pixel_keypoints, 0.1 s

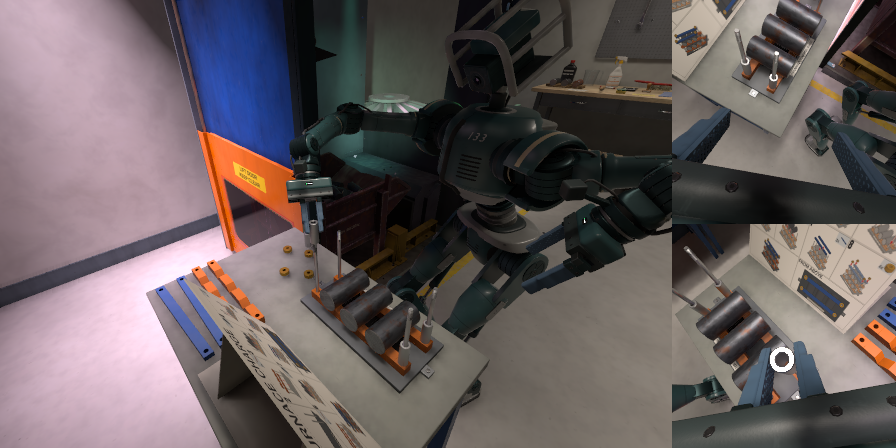R -55 10 750, 13 98 -14, -98 11 -14, 22. L 348 72 534, -46 57 68, 51 -46 73, 110. Base. Camera 1369, -2 -85 -52

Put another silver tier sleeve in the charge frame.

R471439505481507503474509507 L768503500 B500500500
